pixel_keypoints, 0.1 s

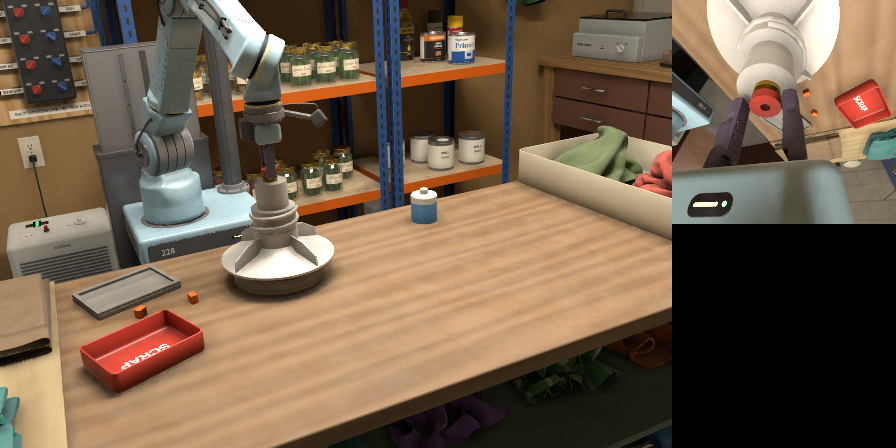R -115 -93 1108, 7 93 37, 28 33 -90, 35. Base. Camera 521, -6 -93 -37

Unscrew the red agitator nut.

R422317501434413501426426500 B500500500
